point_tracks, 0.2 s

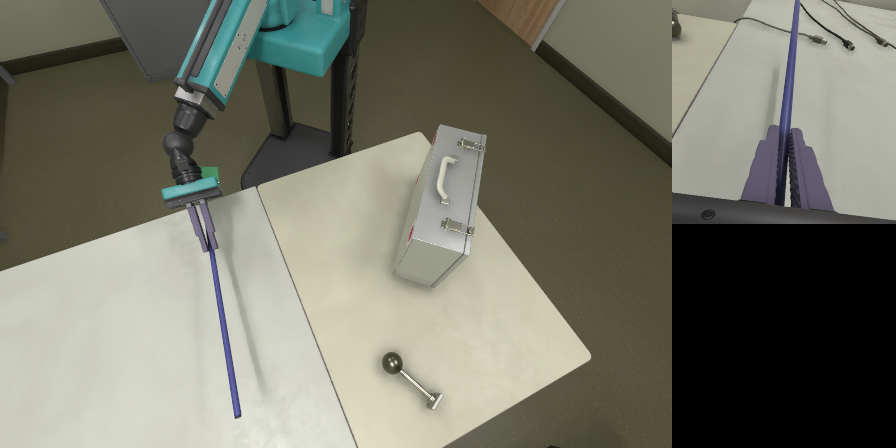R -321 57 780, 29 96 2, -94 29 -20, 11. Camera 825, 2 -47 -88
0: (194.8, 200.1, 0.778)
1: (215.2, 243.3, 0.783)
2: (202.7, 247.1, 0.777)

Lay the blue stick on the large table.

0: (195.7, 205.0, 0.767)
1: (206.6, 251.8, 0.764)
2: (198.2, 253.2, 0.761)
